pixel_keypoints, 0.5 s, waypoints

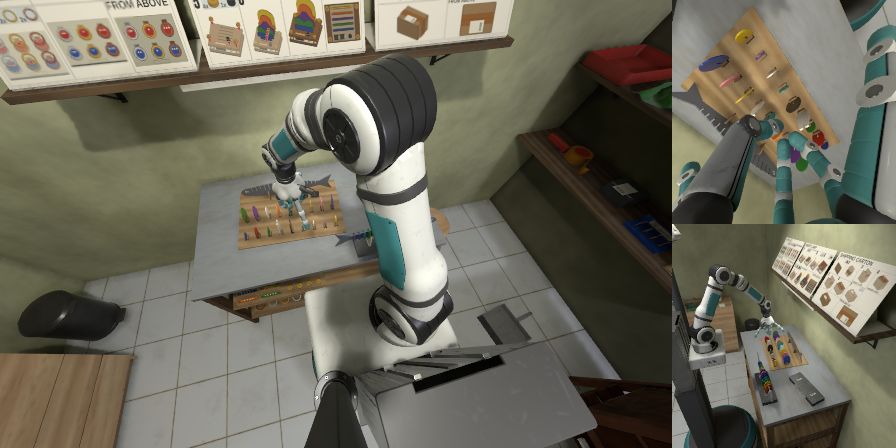R -155 -78 822, -1 44 90, -98 16 -9, 12, tips 0 -15 147, 113 -37 129, 8 11 146, -8 11 146, -113 -37 129. Base. Head -14 59. Camera 897, 0 -51 -86

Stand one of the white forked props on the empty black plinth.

R429460572443484564432487562t500500500i500500501m500500500r500500500l500500501 B500500500 E501497
